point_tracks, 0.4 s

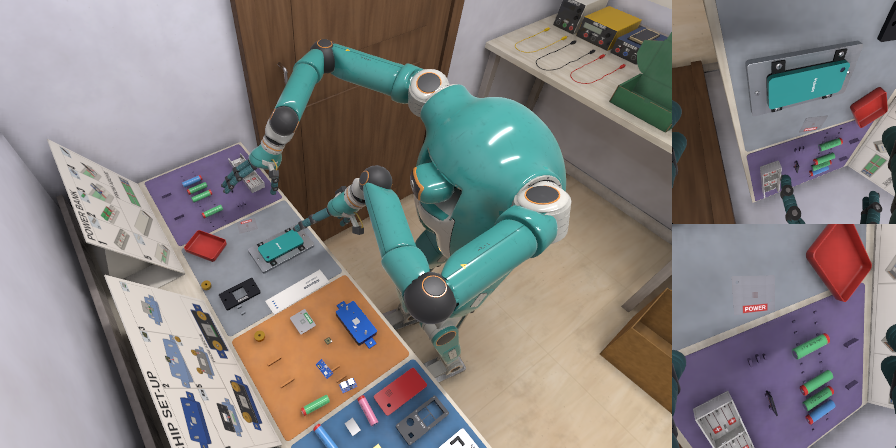R -242 -101 1209, -47 68 56, -78 -3 -62, 126, tips 0 -75 146, 12 74 147, -12 74 147. L -38 -3 1123, -54 39 74, -76 16 -63, 126, tips 0 75 145, 12 -74 147, -12 -74 147. Base. Camera 1008, 0 -63 -78
0: (266.2, 154.8, 1.142)
1: (272.4, 189.5, 1.254)
2: (225.8, 185.1, 1.163)
3: (0.000, -0.075, 0.146)
4: (0.012, 0.074, 0.147)
5: (-0.012, 0.074, 0.147)
10: (346.2, 202.5, 1.034)
11: (298.2, 226.4, 1.077)
12: (341.3, 217.8, 1.170)
13: (0.000, 0.075, 0.145)
14: (0.012, -0.074, 0.147)
15: (-0.012, -0.074, 0.147)
base: (0.000, 0.000, 0.000)

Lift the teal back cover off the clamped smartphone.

0: (266.1, 154.9, 1.142)
1: (272.4, 189.5, 1.254)
2: (225.8, 185.2, 1.163)
10: (346.1, 202.7, 1.034)
11: (298.1, 226.6, 1.076)
12: (341.2, 218.0, 1.169)
base: (0.045, -0.061, 0.069)
